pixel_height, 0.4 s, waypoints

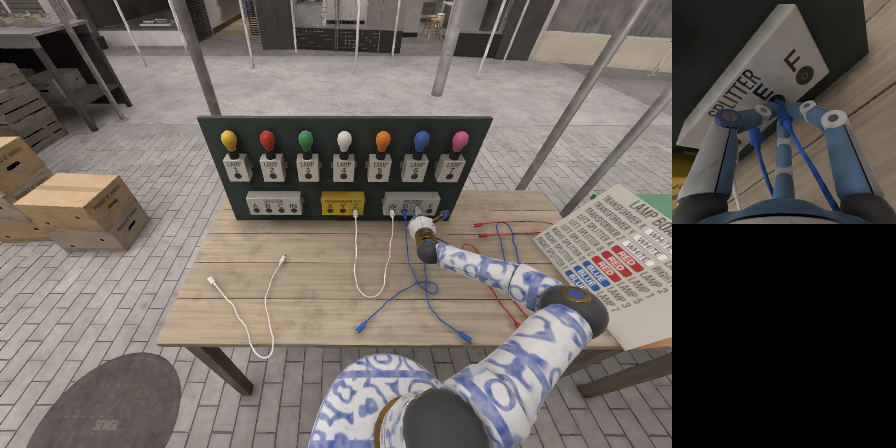R 309 676 697, 15 34 93, 29 88 -37, 11, tips 0 -15 146, 11 6 146, -10 6 146. Base. Head 0 46. Camera 775, 0 72 70, 100 0 0

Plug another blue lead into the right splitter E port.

R417213100495499500512t500527483i470483474m532481472 B500500500
